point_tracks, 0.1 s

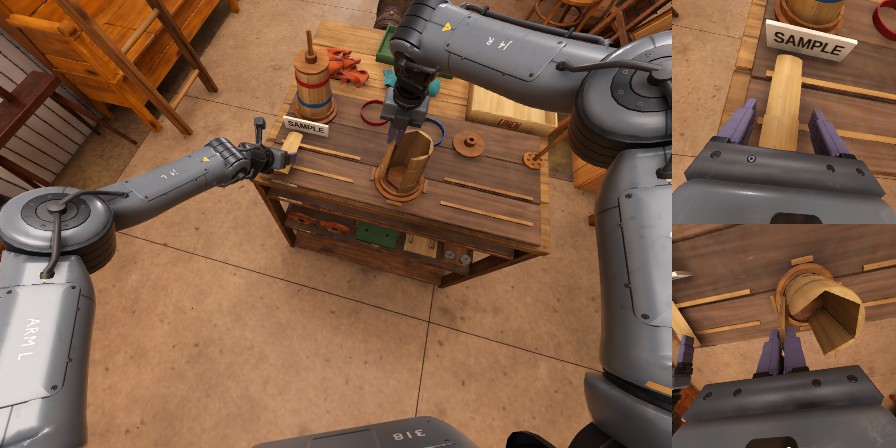R 150 -223 663, -2 36 93, 96 26 -8, 9. L -173 -220 811, 18 -33 93, 96 25 -10, 74. Base. Camera 1593, 0 -36 -93
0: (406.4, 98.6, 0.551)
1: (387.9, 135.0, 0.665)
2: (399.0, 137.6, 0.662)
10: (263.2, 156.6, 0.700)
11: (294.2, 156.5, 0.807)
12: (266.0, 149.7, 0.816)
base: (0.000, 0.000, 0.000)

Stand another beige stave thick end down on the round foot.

0: (407.1, 99.0, 0.552)
1: (390.4, 135.7, 0.665)
2: (398.2, 137.5, 0.664)
10: (263.3, 156.6, 0.700)
11: (294.2, 156.5, 0.807)
12: (266.1, 149.7, 0.816)
